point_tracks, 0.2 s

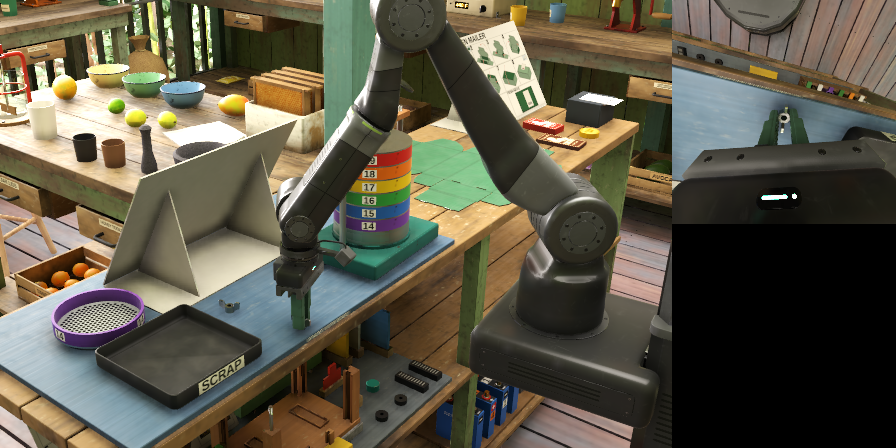R -62 169 1452, 0 91 42, -33 40 -86, 15. Camera 796, 0 -91 -42
0: (299.1, 258.0, 1.401)
1: (303.9, 313.0, 1.467)
2: (296.7, 322.9, 1.437)

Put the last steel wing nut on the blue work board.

0: (299.6, 257.9, 1.402)
1: (302.8, 314.8, 1.462)
2: (298.7, 320.4, 1.444)
